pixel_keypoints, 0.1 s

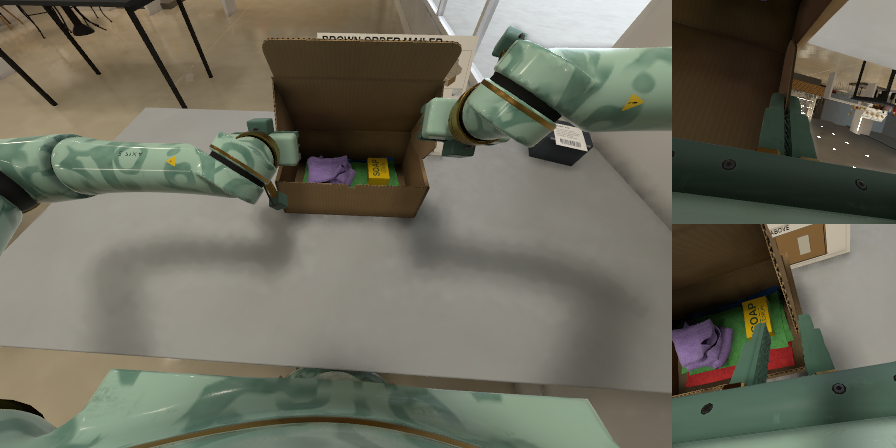R 185 -163 410, 5 -22 97, 99 10 -3, 28. L -117 -178 458, 3 -53 85, -100 0 4, 3. Base. Head 3 56. Camera 475, 0 -56 -83

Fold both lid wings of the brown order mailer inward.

R650330430592363454623363452 L424392503436370504450370503 B500500500
